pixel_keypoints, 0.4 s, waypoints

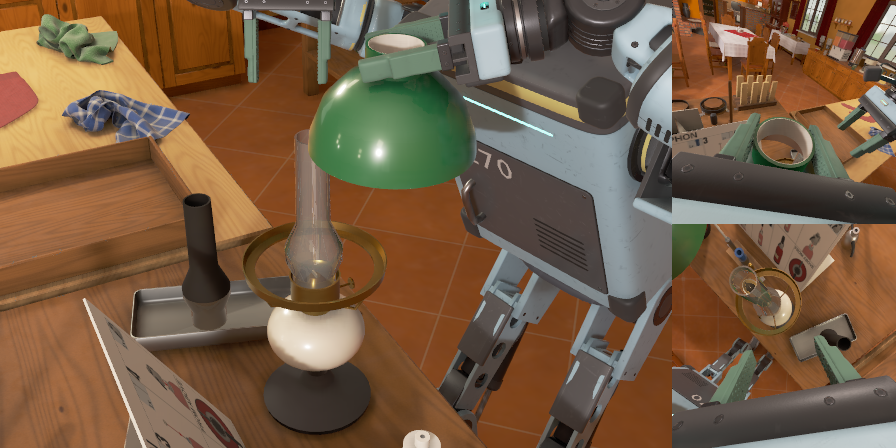R -58 -182 1002, -1 97 26, -100 -3 4, 72. L 38 -160 786, -96 16 24, 12 -54 83, 57. Base. Camera 825, 0 -84 -54

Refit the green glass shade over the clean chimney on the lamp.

R437118550473246549402244549 L582213557488216578460252596 B500500500
